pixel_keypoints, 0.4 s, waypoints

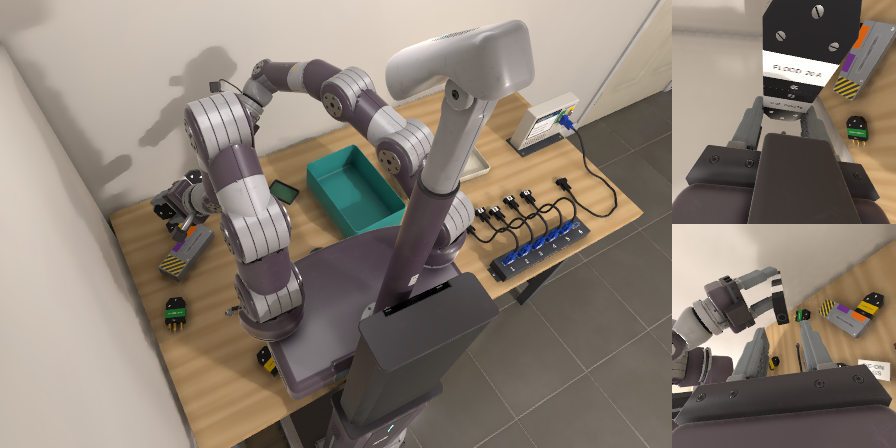R -283 -164 1168, -55 84 0, -41 -27 87, 42. L -392 -36 1136, -73 11 67, 55 68 48, 49. Base. Camera 2044, 7 -54 -84

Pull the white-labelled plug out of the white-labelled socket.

R399348500376415498370409498 L359465500340489498322462502
